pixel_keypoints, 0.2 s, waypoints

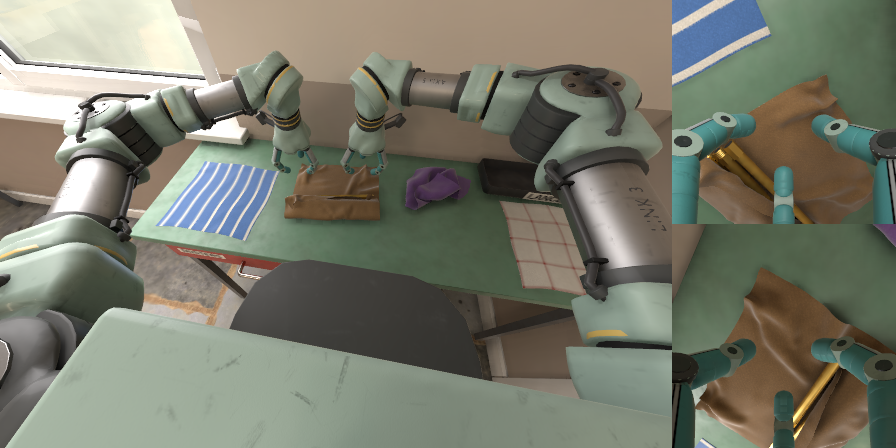R 75 -165 627, 1 38 93, -6 92 -38, 53, tips 0 -35 146, 30 17 147, -30 17 146. L -104 -169 631, 1 38 92, 6 -92 38, 54, tips 0 34 146, 30 -18 147, -30 -18 147. Base. Head 10 56. Camera 1248, 0 -56 -83

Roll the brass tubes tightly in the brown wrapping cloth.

R525372457521408464521440457t500500500i500500500m500500500 L451374453462411458459439457t500500500i501500500m500500500
